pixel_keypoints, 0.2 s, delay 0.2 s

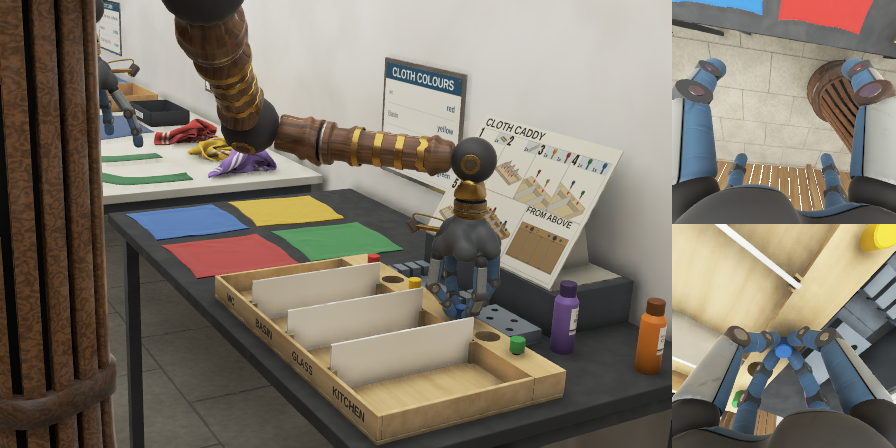R 235 157 1689, -3 96 29, 95 -6 32, 22, tips 0 -21 178, 20 0 179, 0 21 179, -22 0 178. L -545 -193 2011, -3 96 28, 99 7 -13, 195, tips 0 110 179, 110 0 179, 0 -110 179, -110 0 179. Base. Camera 1521, 3 -96 -29

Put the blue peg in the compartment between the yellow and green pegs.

R629534500610627499637623501t500491500i510500500m500510500r491500500 L253289500 B500500500
